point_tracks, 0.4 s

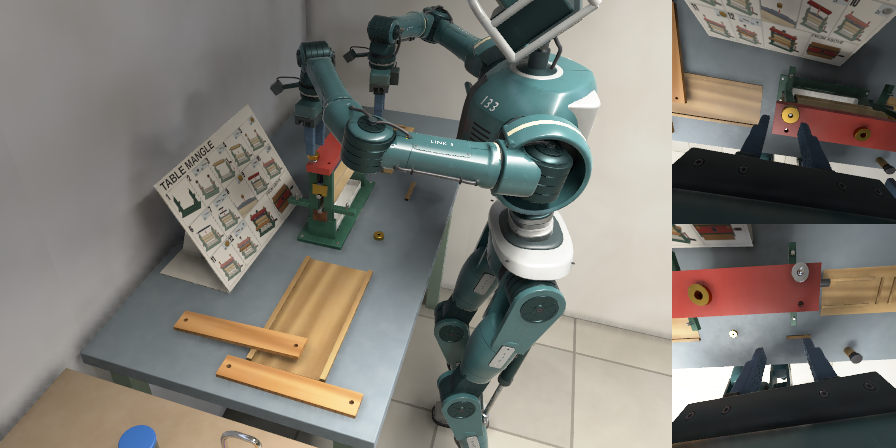R 112 -295 1514, 0 79 61, 16 -60 78, 52. L -48 -182 1345, -2 80 60, 38 -55 74, 40. Base. Camera 952, 0 -80 -61
0: (380.6, 64.6, 1.441)
1: (376.9, 115.4, 1.485)
2: (379.6, 103.0, 1.542)
10: (313.8, 95.1, 1.272)
11: (319.4, 137.7, 1.367)
12: (308.7, 149.7, 1.323)
base: (0.000, 0.000, 0.000)

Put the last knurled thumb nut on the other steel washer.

0: (380.8, 103.5, 1.426)
1: (384.3, 153.3, 1.472)
2: (373.1, 140.2, 1.526)
10: (328.7, 107.3, 1.186)
11: (331.3, 151.5, 1.282)
12: (325.6, 165.7, 1.235)
